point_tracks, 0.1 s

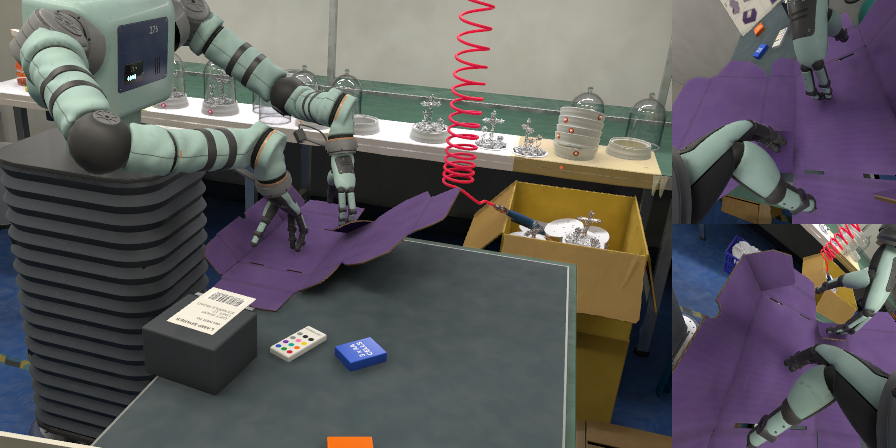R -114 37 1328, -27 95 17, 70 7 71, 81, tips 13 -11 103, 18 89 104, 4 90 105. L 3 -29 1434, -13 81 58, -34 -58 74, 69, tips 13 2 105, 18 -80 105, 3 -80 105. Base. Camera 1416, 4 -92 -39
0: (290.9, 181.7, 1.307)
1: (253.7, 240.9, 1.292)
2: (294.4, 243.7, 1.363)
3: (0.013, -0.011, 0.103)
4: (0.018, 0.089, 0.104)
5: (0.004, 0.090, 0.105)
10: (344.2, 158.6, 1.365)
11: (329.0, 197.0, 1.467)
12: (343.9, 221.6, 1.401)
13: (0.013, 0.002, 0.105)
14: (0.018, -0.080, 0.105)
15: (0.003, -0.080, 0.105)
base: (0.000, 0.000, 0.000)

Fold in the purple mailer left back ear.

0: (290.4, 185.0, 1.309)
1: (252.0, 243.4, 1.292)
2: (292.3, 247.2, 1.364)
4: (0.018, 0.088, 0.104)
5: (0.004, 0.084, 0.107)
10: (344.8, 159.4, 1.367)
11: (330.1, 198.3, 1.469)
12: (344.5, 222.6, 1.402)
13: (0.013, 0.001, 0.105)
15: (0.004, -0.081, 0.105)
